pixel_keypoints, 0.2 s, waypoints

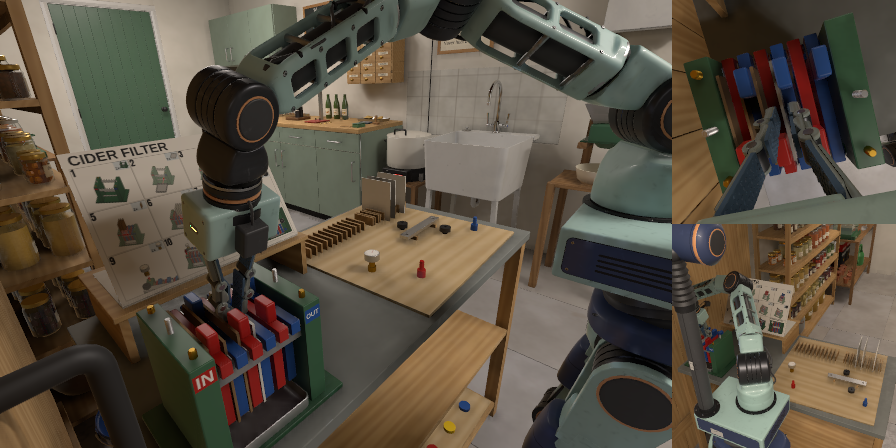R -148 114 511, -17 81 56, 70 -30 65, 14. Base. Camera 486, -4 -92 -38

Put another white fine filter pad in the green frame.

R394499487
